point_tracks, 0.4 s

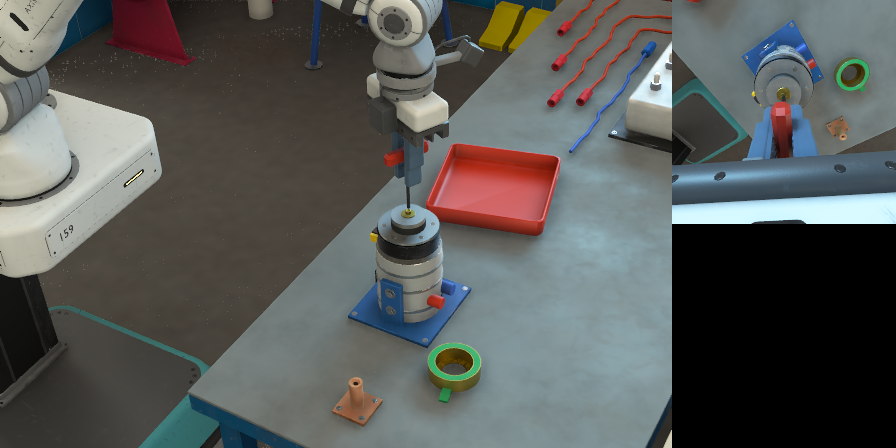R 90 -66 1292, 6 79 61, 50 51 -70, 13. Camera 971, -6 -79 -61
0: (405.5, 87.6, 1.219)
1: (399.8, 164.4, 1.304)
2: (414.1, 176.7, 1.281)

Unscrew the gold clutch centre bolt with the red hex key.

0: (405.4, 86.8, 1.220)
1: (404.3, 165.6, 1.301)
2: (408.3, 174.4, 1.285)
